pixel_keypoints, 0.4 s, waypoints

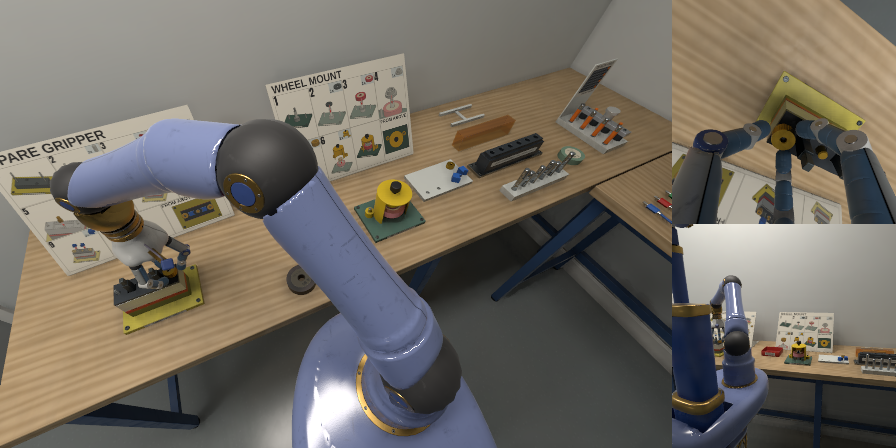R -360 97 625, 1 60 80, -91 34 -24, 31, tips 0 -25 147, 21 11 147, -19 11 147. Base. Head -14 54. Camera 666, 0 -59 -81

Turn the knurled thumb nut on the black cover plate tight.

R301520500354554508308579492t500479500i518512500m480512500 B500500500
